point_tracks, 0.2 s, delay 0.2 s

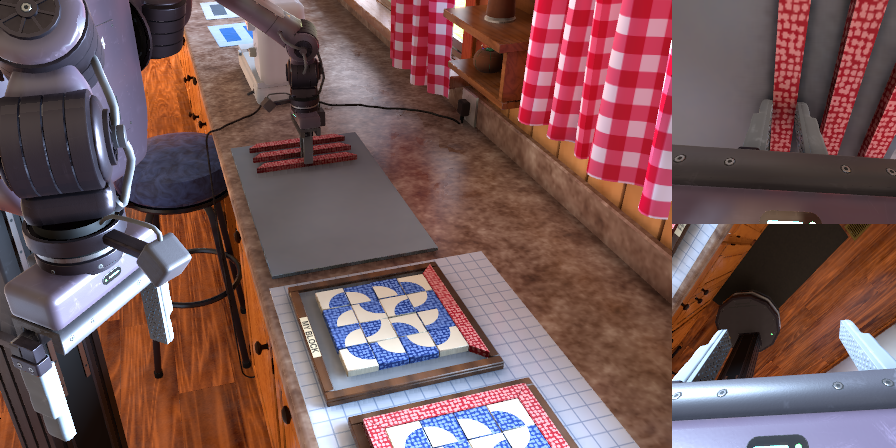R -184 123 569, 2 85 53, -44 48 -76, 110. L -70 -163 1643, 2 85 53, -26 -51 82, 22. Base. Camera 762, -2 -85 -53
0: (82.0, 251.3, 0.506)
1: (162.6, 324.6, 0.619)
2: (53.8, 426.5, 0.520)
10: (303.7, 107.7, 1.579)
11: (303.8, 150.9, 1.660)
12: (307.8, 158.5, 1.626)
base: (0.000, 0.000, 0.000)

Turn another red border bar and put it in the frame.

0: (82.2, 251.1, 0.506)
1: (162.7, 324.4, 0.619)
2: (54.1, 426.3, 0.520)
10: (303.1, 101.7, 1.561)
11: (303.8, 146.2, 1.640)
12: (306.9, 152.8, 1.609)
